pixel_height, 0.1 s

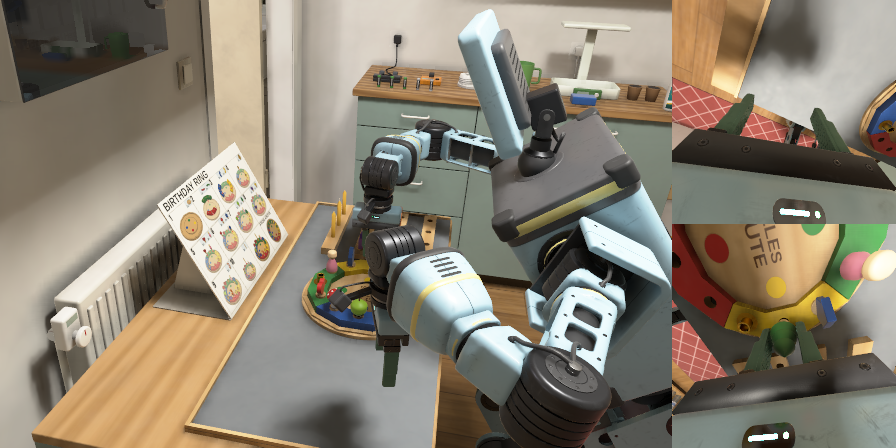R 117 699 1239, 0 100 -1, -98 0 21, 34. L 102 631 754, 0 100 -1, -5 1 100, 80. Base. Camera 781, 1 45 89, 100 -3 0

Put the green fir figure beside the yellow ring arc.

R373254073500500500490 B500500500
